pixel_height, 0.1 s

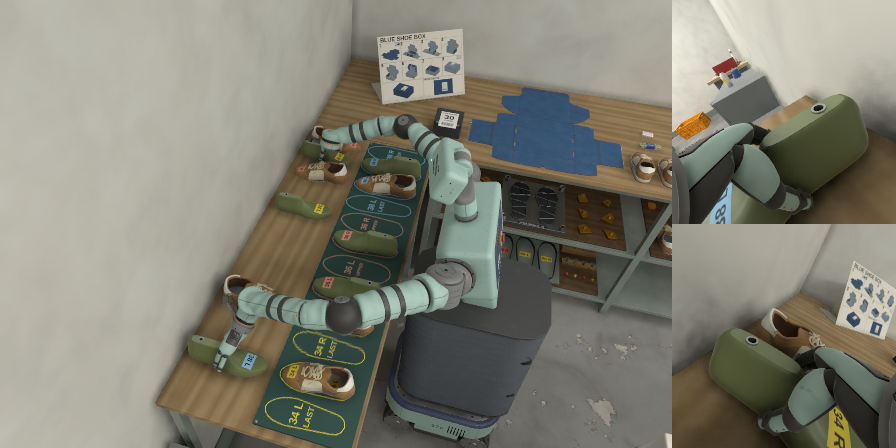R -39 1333 1706, -32 94 12, 36 0 93, 53, tips 13 8 105, 18 73 105, 3 74 105. L -313 1331 765, -32 94 10, 30 0 96, 61, tips 13 -4 105, 17 -77 106, 3 -78 105. Base. Camera 1348, 1 72 70, 100 -1 0

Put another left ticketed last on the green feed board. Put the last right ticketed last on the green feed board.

R323147048500500500485t503540488i499471494m500483497 L221349048500499500485t504458490i499530496m501516498 B500500500
